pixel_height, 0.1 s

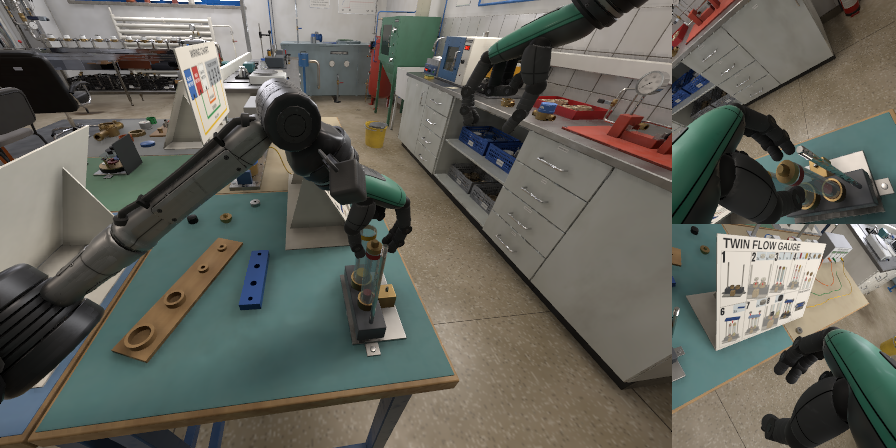R 235 105 400, 0 100 -1, -62 1 79, 41, tips 15 19 124, 24 75 125, 6 74 125, -10 40 66, -21 39 59. L 64 256 279, 3 100 1, -93 3 -37, 34, tips 15 -23 124, 24 -70 125, 6 -72 126, -10 -41 58, -22 -40 52. Base. Head -8 29. Camera 444, 1 61 79, 100 -2 0

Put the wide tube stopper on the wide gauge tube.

R489118339500500500501t500500500i500501500m500500500r500500499l500499499 L374245188500500500509t500505500i500496500m500496500r500501505l501501504 B500500500
